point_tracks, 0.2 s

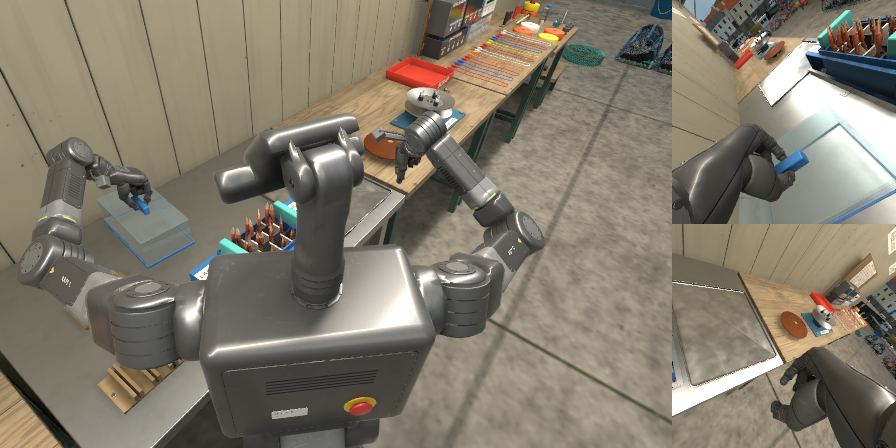R 173 -136 1093, -8 73 68, 3 -68 73, 14, tips 15 27 124, 15 67 125, 6 44 74, -10 40 66, -21 39 59. L -541 -54 1095, -7 73 68, -68 47 -57, 1, tips 15 -36 123, 16 -60 125, 6 -44 68, -10 -41 60, -21 -40 54. Base. Camera 1753, 7 -73 -68
0: (406.3, 135.5, 1.012)
1: (398.2, 177.4, 1.081)
2: (397.1, 170.2, 1.106)
3: (0.015, 0.027, 0.124)
4: (0.015, 0.067, 0.125)
5: (0.006, 0.044, 0.074)
6: (-0.010, 0.040, 0.066)
7: (-0.021, 0.039, 0.059)
10: (126.7, 167.7, 1.013)
11: (135.3, 205.1, 1.089)
12: (142.8, 201.7, 1.101)
13: (0.015, -0.036, 0.123)
14: (0.016, -0.060, 0.125)
15: (0.006, -0.044, 0.068)
16: (-0.010, -0.041, 0.060)
17: (-0.021, -0.040, 0.054)
base: (0.000, 0.000, 0.000)

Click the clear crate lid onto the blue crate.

0: (406.5, 135.5, 1.011)
1: (398.3, 177.5, 1.081)
2: (397.2, 170.2, 1.105)
10: (120.2, 148.8, 0.974)
11: (129.7, 188.8, 1.050)
12: (137.3, 186.0, 1.061)
13: (0.019, -0.064, 0.110)
14: (0.022, -0.031, 0.110)
15: (0.006, -0.044, 0.066)
16: (-0.010, -0.042, 0.057)
17: (-0.021, -0.041, 0.053)
